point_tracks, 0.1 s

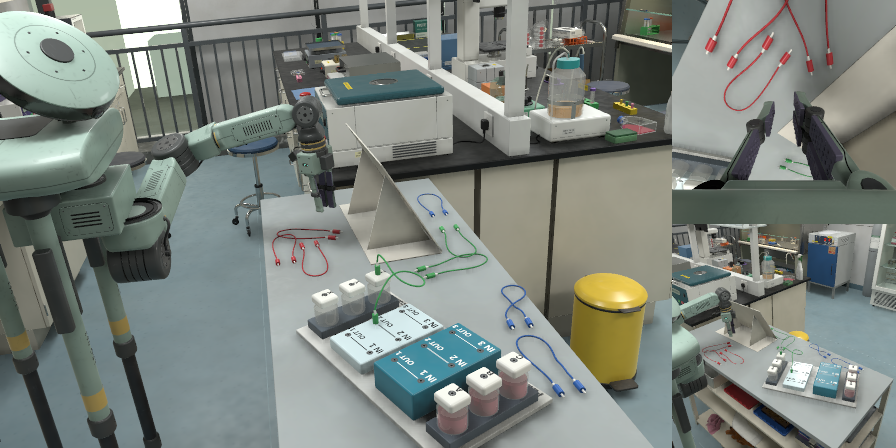R -33 -56 1628, 16 91 39, 61 -40 69, 24. Base. Camera 750, -8 -91 -41
0: (314.9, 158.6, 1.581)
1: (317.3, 205.1, 1.613)
2: (327.7, 198.8, 1.643)
base: (0.000, 0.000, 0.000)

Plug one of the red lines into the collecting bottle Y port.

0: (319.1, 155.0, 1.639)
1: (320.9, 200.0, 1.671)
2: (328.4, 193.8, 1.706)
